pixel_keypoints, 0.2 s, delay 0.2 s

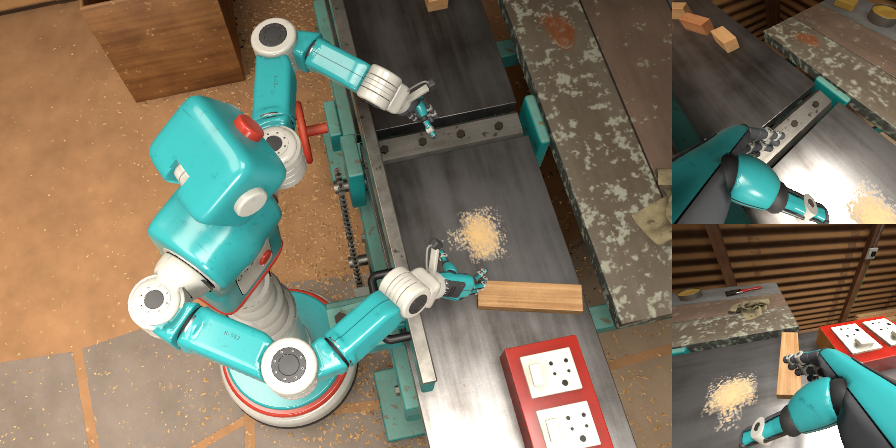R 212 66 1173, 23 -44 87, 90 43 -3, 63, tips 10 -8 81, 14 69 82, 3 70 83, -8 70 80, -18 68 68. L 179 -181 1289, 62 68 38, -12 56 -82, 63, tips 10 8 81, 14 -69 82, 2 -70 83, -8 -71 80, -19 -69 67. Camera 1265, -8 -39 -92

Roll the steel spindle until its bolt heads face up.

done
